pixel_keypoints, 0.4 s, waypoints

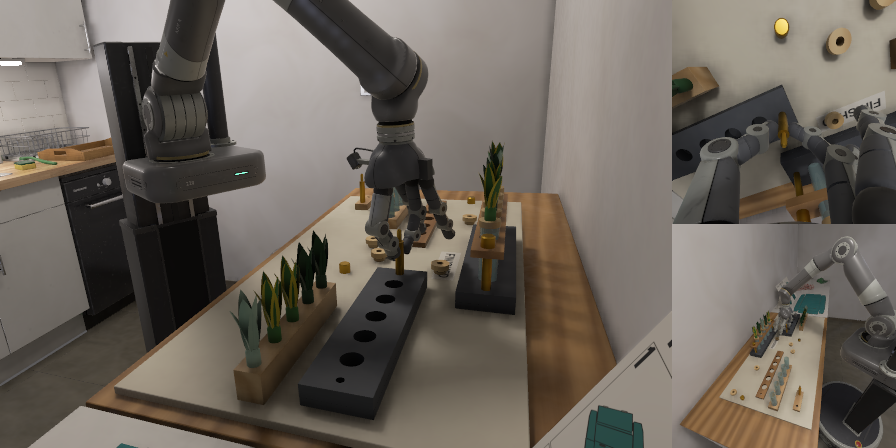R 110 34 804, 8 94 32, 72 -28 64, 11, tips 0 -19 175, 30 99 175, 0 15 178, -30 101 174. Camera 380, -5 -95 -30

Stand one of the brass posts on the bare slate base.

R559398489552509480571496498t500484500i500513492m500517500r500512492
